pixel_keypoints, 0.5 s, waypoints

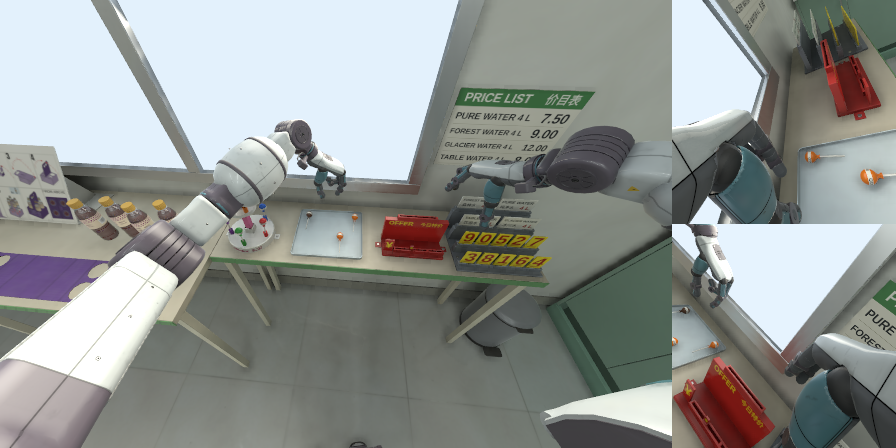R 360 -57 613, -3 60 80, -30 -77 57, 119, tips 21 -14 152, 30 130 154, 6 130 154. L -22 -117 830, -6 68 73, -94 21 -27, 21, tips 22 -29 153, 22 -88 155, 9 -54 93. Base. Camera 678, 0 -68 -74

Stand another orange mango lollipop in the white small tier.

R655415500646497500615442500t500500500i500500500m500500500 L514432574513470572523467554t500500500i500500500m500500500 B500500500
